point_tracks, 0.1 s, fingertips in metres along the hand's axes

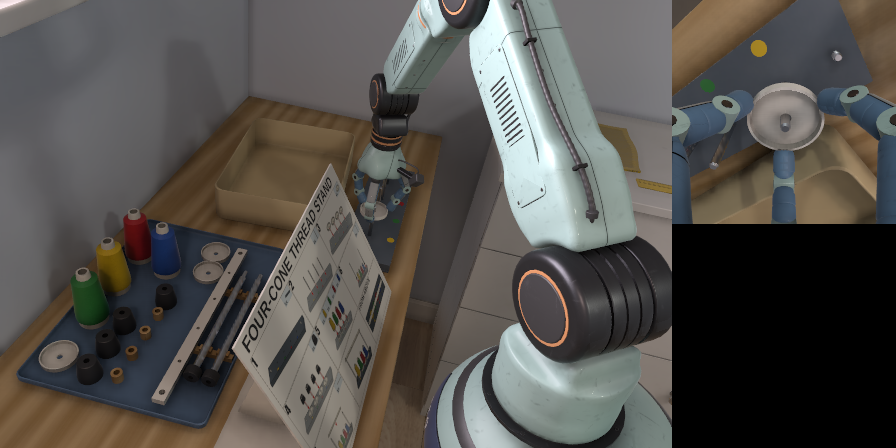R 81 -37 1120, -9 78 62, -98 6 -21, 53, tips 0 -34 146, 31 18 146, -30 17 146. Base. Camera 751, 10 -78 -61
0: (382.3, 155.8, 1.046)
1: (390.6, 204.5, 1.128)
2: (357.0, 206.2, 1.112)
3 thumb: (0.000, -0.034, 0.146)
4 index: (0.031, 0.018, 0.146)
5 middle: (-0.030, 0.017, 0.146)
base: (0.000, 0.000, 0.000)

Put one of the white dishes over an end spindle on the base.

0: (380.1, 168.0, 1.063)
1: (385.1, 215.2, 1.144)
2: (358.7, 216.7, 1.131)
3 thumb: (0.000, -0.026, 0.144)
4 index: (0.021, 0.012, 0.143)
5 middle: (-0.020, 0.011, 0.143)
